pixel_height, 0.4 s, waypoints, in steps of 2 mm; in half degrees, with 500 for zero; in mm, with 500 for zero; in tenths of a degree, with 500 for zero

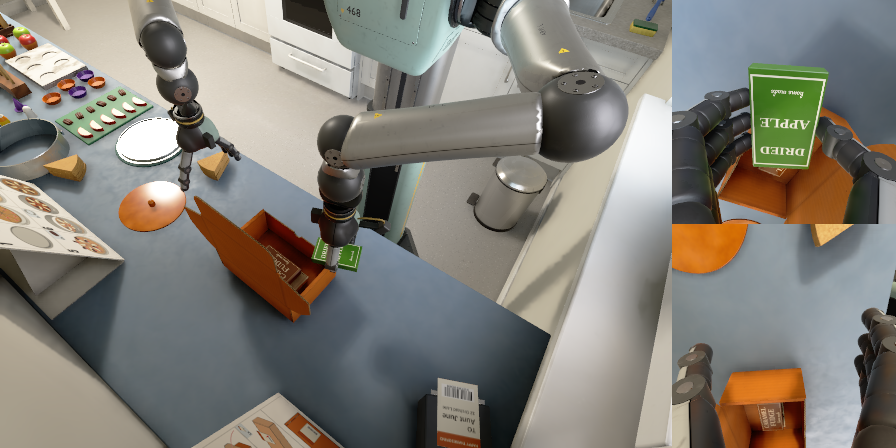R -298 660 637, 0 100 1, 62 -1 78, 126, tips 0 -76 145, 23 73 147, 0 74 146, -23 74 146. L 23 664 401, 1 100 1, -24 1 -97, 52, tips 0 35 145, 23 -35 146, 0 -34 146, -23 -34 146. Base. Camera 1672, 2 81 58, 100 -3 0

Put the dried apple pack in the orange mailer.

R207167506t500501500i500500500m500500501r500499500 L271239499500550501485t500483496i500510498m500510498r500510499 B500500500
